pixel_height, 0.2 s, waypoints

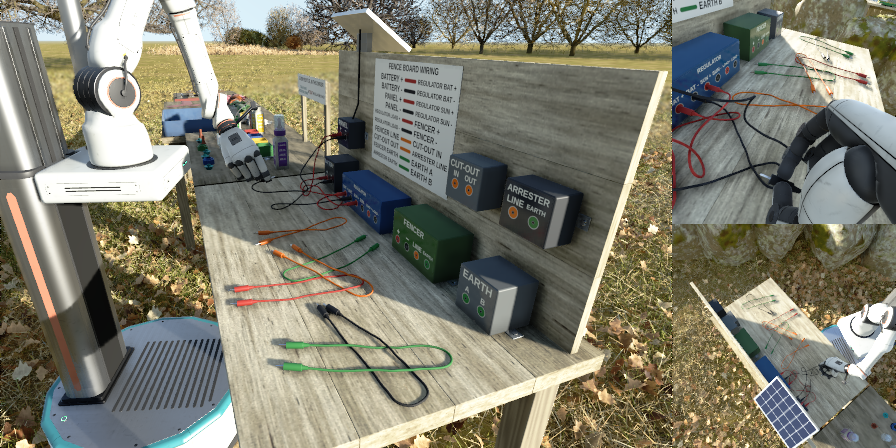R -225 420 1252, 39 91 16, 35 1 -94, 0, tips 25 53 155, 28 78 157, 9 64 89, -14 62 79, -31 60 72. Base. Camera 495, 0 42 91, 100 0 0

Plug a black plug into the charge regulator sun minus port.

R284186077499499499500t502517492i501484490m500500500r500500500l501500500 B500500500
